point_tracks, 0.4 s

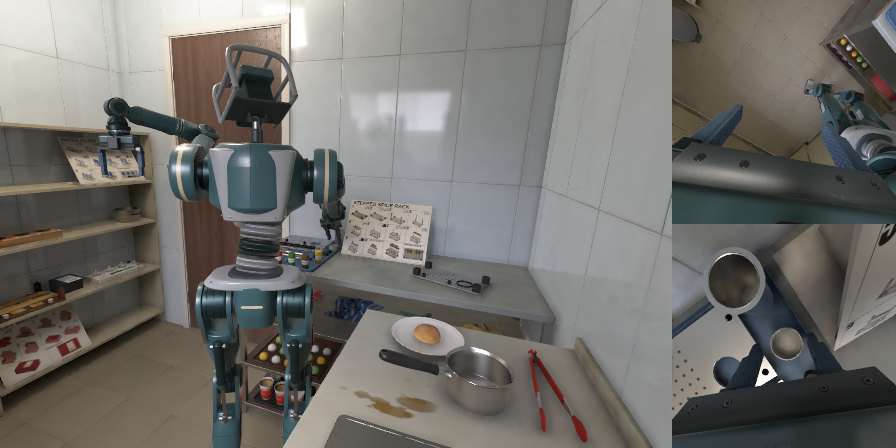R -9 78 1763, 20 87 45, 75 16 -64, 61. L -727 -178 1130, -3 98 22, 100 1 8, 110. Base. Camera 519, 3 -98 -22
0: (328.7, 217.9, 1.708)
1: (327.8, 236.2, 1.789)
2: (339.1, 239.1, 1.737)
10: (118.4, 134.7, 1.104)
11: (142.1, 171.5, 1.135)
12: (102.2, 170.4, 1.125)
base: (0.000, 0.000, 0.000)

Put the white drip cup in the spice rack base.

0: (328.8, 223.1, 1.712)
1: (327.7, 241.0, 1.792)
2: (339.0, 244.2, 1.741)
